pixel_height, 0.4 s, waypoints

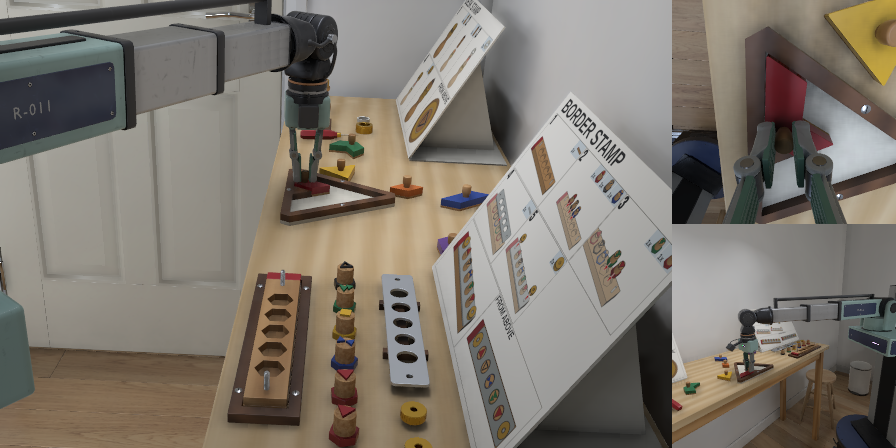R -30 462 1213, 0 100 0, 100 0 10, 13. Base. Camera 502, 2 42 91, 100 -5 0

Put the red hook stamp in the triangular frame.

R304171039500500500514 B500500500
